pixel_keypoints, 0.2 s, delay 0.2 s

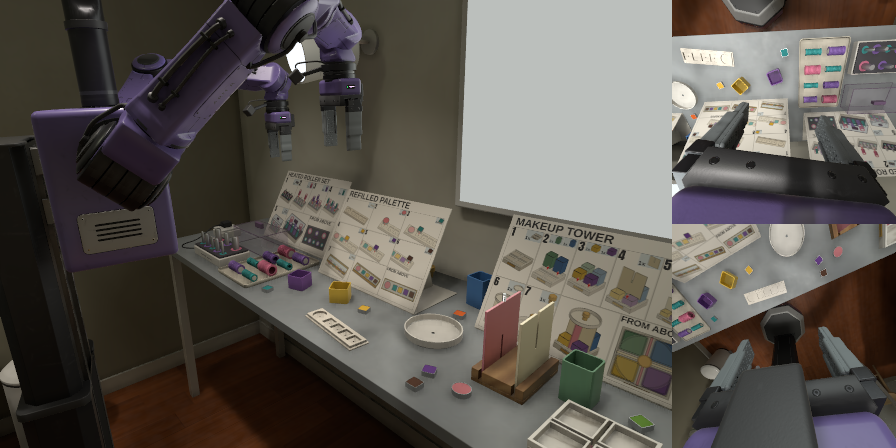R 12 -169 914, 4 96 28, 44 23 -87, 94. L -162 -202 1300, 5 96 28, -44 -23 87, 94. Base. Camera 570, -4 -96 -28

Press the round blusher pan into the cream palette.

R506289507497376506522382506 L444335505441395504454401504 B513500506
